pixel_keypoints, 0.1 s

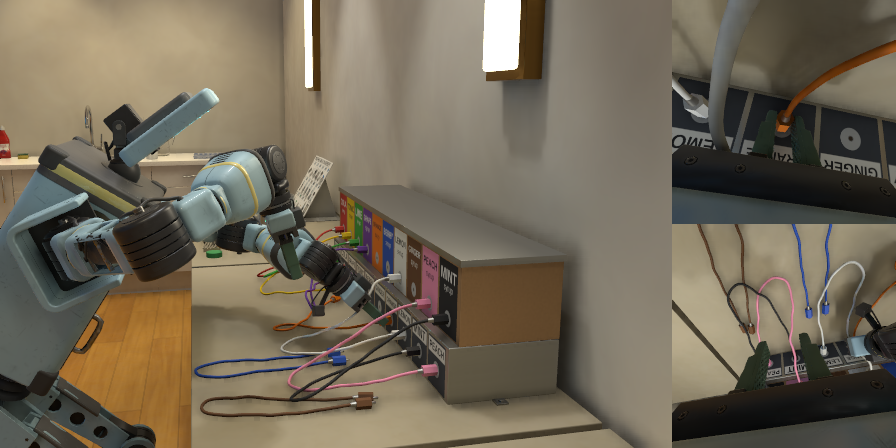R -81 87 1290, 27 93 24, -21 -19 96, 38. L 104 220 1562, 70 66 28, -20 -19 96, 19. Base. Camera 557, -1 -98 -19

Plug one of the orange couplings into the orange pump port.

R442480500461573500456561500 L514593503549639497552643509 B500500500
